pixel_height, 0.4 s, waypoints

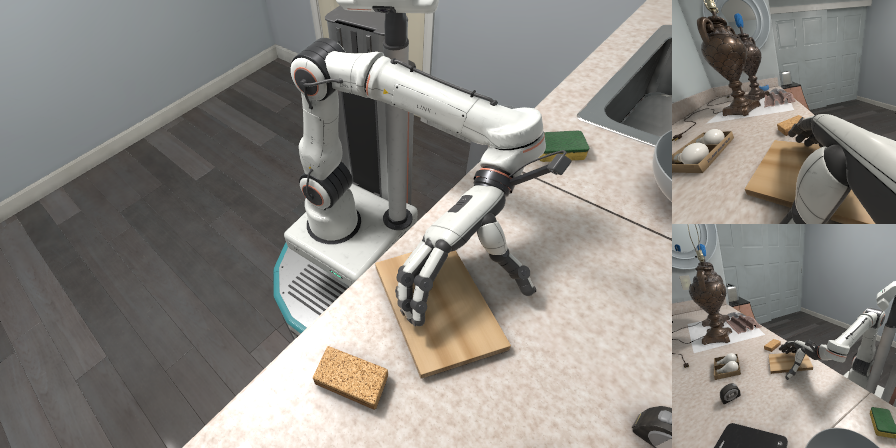R 148 630 331, 10 71 -70, -96 -13 -27, 136, tips 21 -33 165, 30 166 166, 6 166 167, -18 167 161, -40 164 134. Camera 671, -9 76 64, 99 12 0

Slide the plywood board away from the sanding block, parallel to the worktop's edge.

R471308031500501500500t500512505i500493503m500496501r500494505l500494505
